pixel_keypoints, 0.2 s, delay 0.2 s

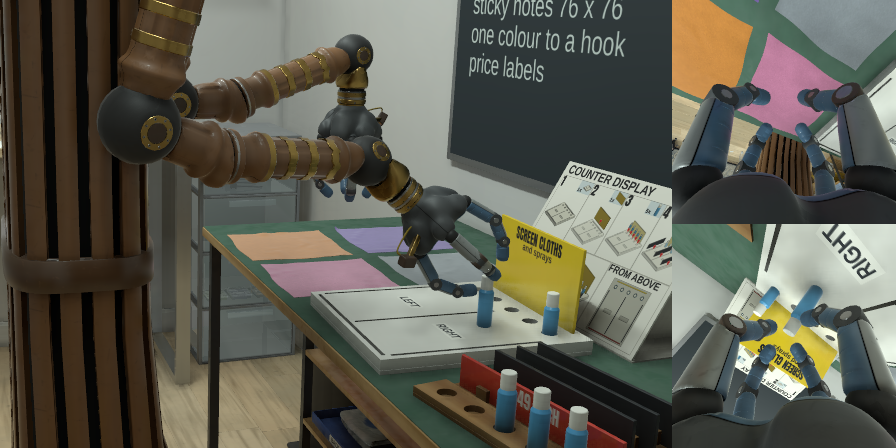R 256 74 1578, 73 62 27, -16 -23 96, 35, tips 0 -27 179, 45 0 179, 0 28 179, -32 0 179. L 25 -73 1960, -4 97 23, 99 2 10, 60, tips 0 40 179, 40 0 179, 0 -40 179, -40 0 179. Base. Camera 548, 4 -97 -23

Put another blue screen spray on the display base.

R598514502653587501642572504t500499500i500500500m500499500r500500500 L513363500531448500491447500i500500500m500500500r500500500 B500500500
